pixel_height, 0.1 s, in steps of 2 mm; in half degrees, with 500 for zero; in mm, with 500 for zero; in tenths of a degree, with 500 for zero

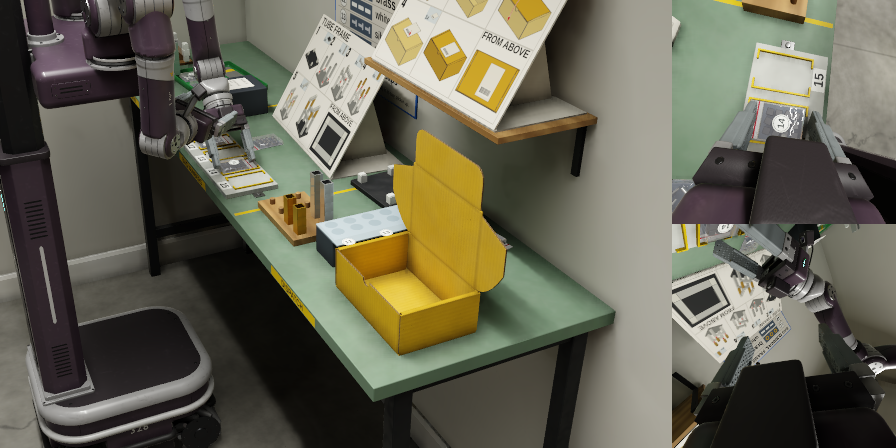R -267 670 1743, 32 7 95, -89 -32 32, 94. L -233 823 1815, 28 77 -57, -90 0 -44, 74. Base. Camera 1658, 0 48 88, 100 0 0

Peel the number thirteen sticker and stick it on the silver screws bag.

R216108494502508507500 L233152425500500500500 B500500500
